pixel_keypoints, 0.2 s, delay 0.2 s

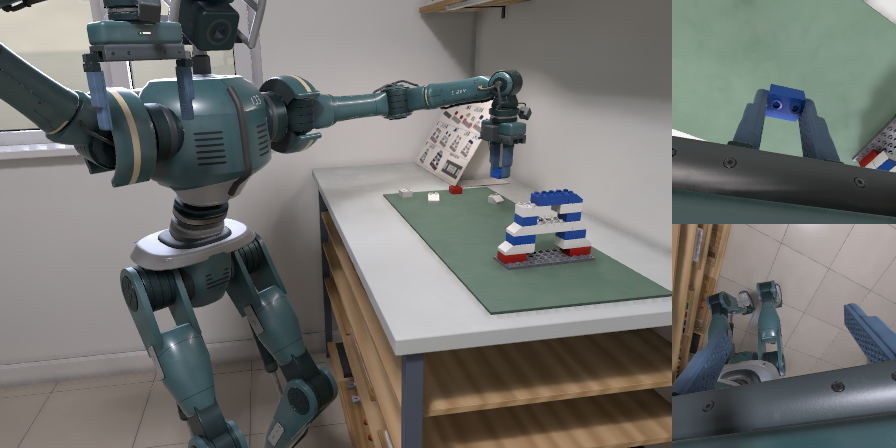R -260 -150 722, 4 95 31, -69 25 -68, 110. L 405 -132 1289, 4 95 32, 39 28 -88, 31. Base. Camera 1266, -4 -95 -31

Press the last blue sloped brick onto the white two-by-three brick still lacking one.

R299200500 L673338420672418432666416413 B500500500
